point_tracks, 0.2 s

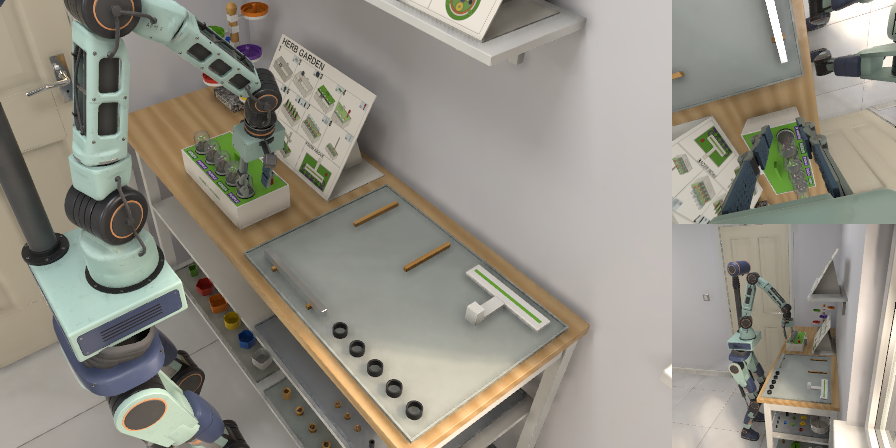R -184 -93 1445, -15 58 80, -81 40 -44, 44. Base. Camera 1058, 0 -74 -67
0: (257.0, 146.6, 1.349)
1: (266.4, 177.1, 1.459)
2: (242.2, 187.4, 1.430)
base: (0.000, 0.000, 0.000)

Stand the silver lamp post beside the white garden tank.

0: (271.5, 170.9, 1.321)
1: (275.2, 194.6, 1.436)
2: (252.4, 204.7, 1.410)
